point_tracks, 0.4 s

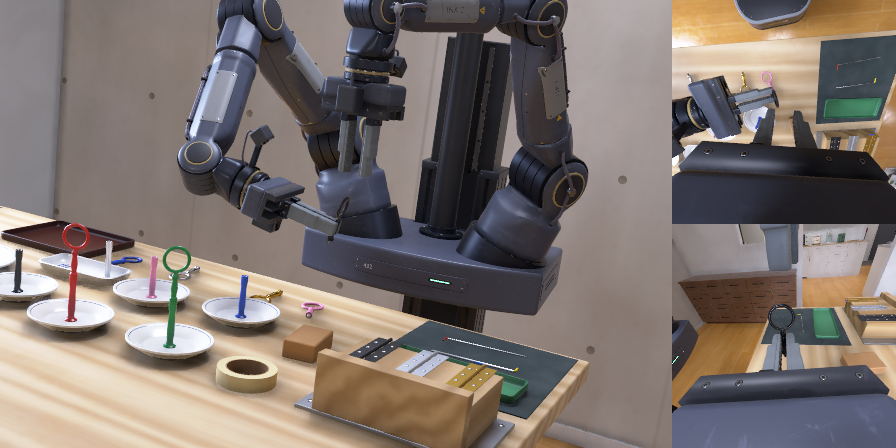R -9 3 1359, 88 40 -26, -34 15 -93, 6. L 28 -83 1321, -12 97 21, 80 22 -56, 25. Camera 1223, 12 -97 -21
0: (258.8, 192.7, 1.390)
1: (332.0, 223.5, 1.371)
2: (325.8, 226.2, 1.347)
10: (365.1, 80.5, 1.296)
11: (367.4, 167.7, 1.309)
12: (342.0, 162.0, 1.334)

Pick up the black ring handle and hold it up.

0: (277.6, 203.0, 1.409)
1: (346.0, 219.0, 1.353)
2: (338.1, 220.4, 1.336)
10: (365.2, 80.6, 1.296)
11: (367.5, 167.8, 1.309)
12: (342.0, 162.0, 1.334)
